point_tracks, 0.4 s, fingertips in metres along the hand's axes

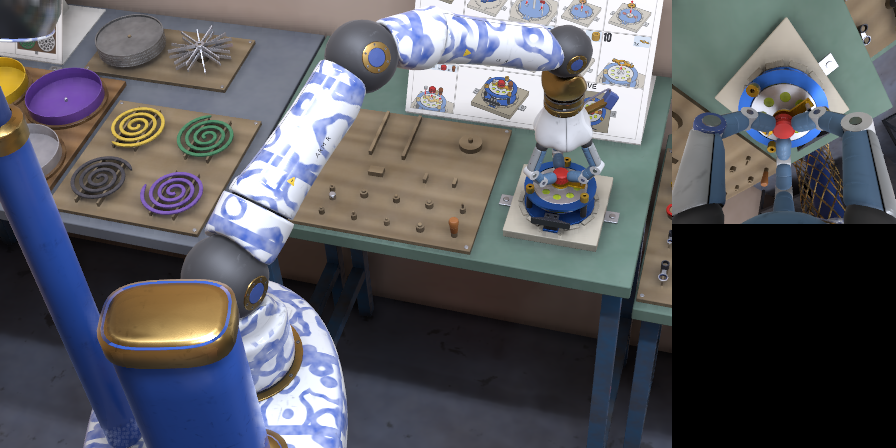R 358 -75 1778, 11 69 72, -1 72 -69, 21, tips 0 -19 132, 16 8 132, -16 9 132. Base. Camera 1317, -10 -69 -71
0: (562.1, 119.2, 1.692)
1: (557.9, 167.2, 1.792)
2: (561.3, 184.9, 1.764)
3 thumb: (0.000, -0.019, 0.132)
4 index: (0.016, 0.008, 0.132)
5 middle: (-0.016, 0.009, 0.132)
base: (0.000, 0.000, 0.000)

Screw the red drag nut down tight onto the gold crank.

0: (562.4, 119.1, 1.693)
1: (566.8, 169.7, 1.787)
2: (552.5, 182.7, 1.770)
3 thumb: (0.000, -0.019, 0.131)
4 index: (0.016, 0.008, 0.131)
5 middle: (-0.015, 0.008, 0.131)
